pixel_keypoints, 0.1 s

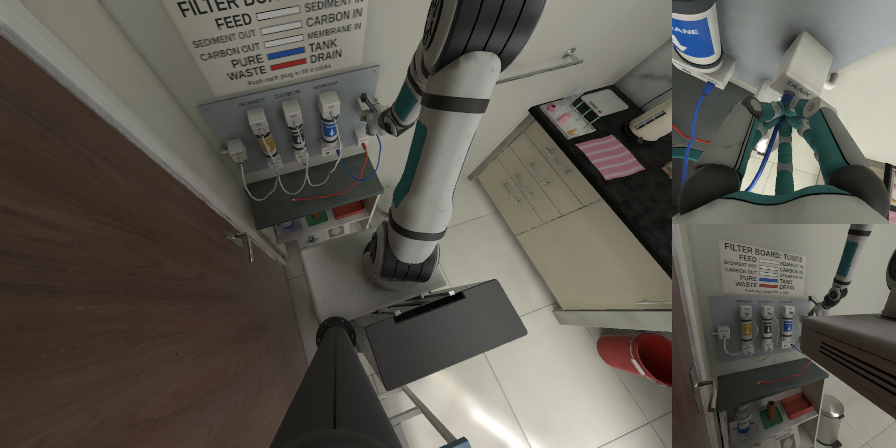R 138 -406 876, -19 -42 89, 97 5 23, 7, tips 0 -10 145, 10 -3 145, 6 8 145, -6 12 146, -13 -5 145. Base. Camera 1013, 0 -36 -93

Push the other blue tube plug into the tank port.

R544342503532340502535341499t500503498i495502497m497496497r503492496l506502497 B500500500
